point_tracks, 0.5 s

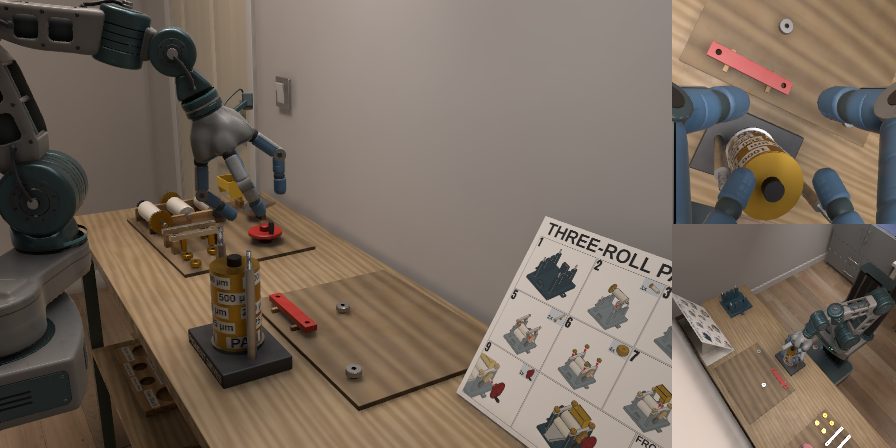R -136 -43 1047, 41 82 39, 25 31 -92, 71, tips 0 -45 158, 44 0 158, 0 45 157, -44 0 157. Base. Camera 562, 1 -94 -33
0: (217.8, 133.3, 1.000)
1: (249.5, 189.7, 1.089)
2: (256.4, 204.9, 1.005)
3: (0.000, -0.045, 0.158)
4: (0.044, 0.000, 0.158)
5: (0.000, 0.045, 0.157)
6: (-0.044, 0.000, 0.157)
base: (0.000, 0.000, 0.000)

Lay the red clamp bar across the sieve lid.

0: (227.8, 158.2, 1.044)
1: (251.9, 213.4, 1.131)
2: (275.9, 219.4, 1.056)
3: (0.000, -0.045, 0.157)
4: (0.045, 0.000, 0.157)
6: (-0.045, 0.000, 0.157)
